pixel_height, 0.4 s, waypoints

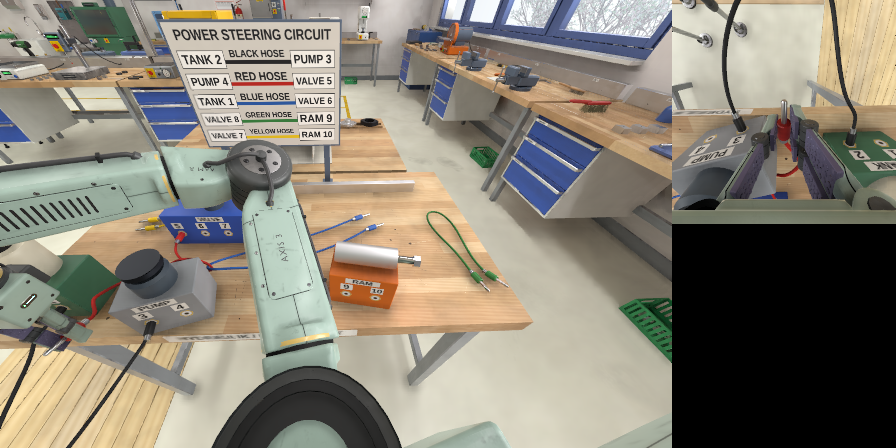R -441 391 141, -3 100 3, -100 -3 -2, 14. Base. Head -16 44. Camera 500, 0 69 72, 100 0 0

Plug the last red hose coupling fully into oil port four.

R076296118501499497486 B500500500
